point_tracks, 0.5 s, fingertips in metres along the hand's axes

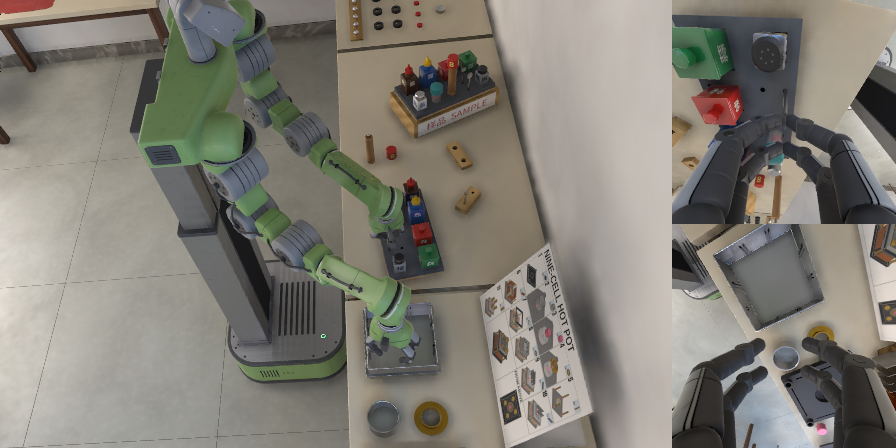R 135 293 1471, 11 56 82, 92 25 -30, 40, tips 19 -28 146, 18 28 147, -18 28 146, -18 -28 146. L 145 17 1801, 9 29 95, -98 21 3, 0, tips 18 8 146, 18 -9 146, -18 -7 146, -18 5 146. Base. Camera 1612, -11 -57 -82
0: (390.5, 326.0, 1.373)
1: (380.4, 343.9, 1.480)
2: (404.5, 351.9, 1.462)
3 thumb: (0.019, -0.028, 0.146)
4 index: (0.018, 0.028, 0.147)
5 middle: (-0.018, 0.028, 0.146)
6 ring: (-0.018, -0.028, 0.146)
10: (384.9, 216.3, 1.687)
11: (382.0, 229.8, 1.801)
12: (389.0, 228.3, 1.800)
13 thumb: (0.018, 0.008, 0.146)
14 index: (0.018, -0.009, 0.146)
15 middle: (-0.018, -0.007, 0.146)
16 ring: (-0.018, 0.005, 0.146)
base: (0.000, 0.000, 0.000)

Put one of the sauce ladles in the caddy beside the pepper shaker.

0: (390.5, 326.1, 1.373)
1: (380.4, 344.0, 1.480)
2: (404.6, 352.0, 1.462)
3 thumb: (0.018, -0.028, 0.146)
5 middle: (-0.018, 0.028, 0.147)
10: (384.1, 218.4, 1.696)
11: (380.9, 231.5, 1.811)
12: (387.7, 230.1, 1.810)
13 thumb: (0.018, 0.001, 0.143)
14 index: (0.018, 0.000, 0.143)
15 middle: (-0.018, 0.001, 0.143)
16 ring: (-0.018, -0.004, 0.141)
